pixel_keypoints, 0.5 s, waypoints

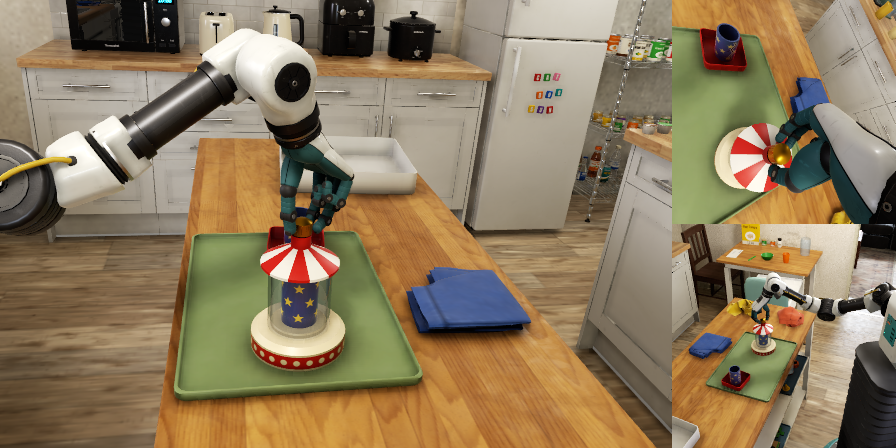R -46 -1 798, -17 95 27, 62 -11 77, 30, tips 15 24 125, 24 70 125, 6 69 125, -10 40 63, -22 40 55. Base. Camera 535, 6 -91 -41

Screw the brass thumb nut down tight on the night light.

R468366505467501502465491500t500506500i500495500m500494500r500500503l501499504 B500500500
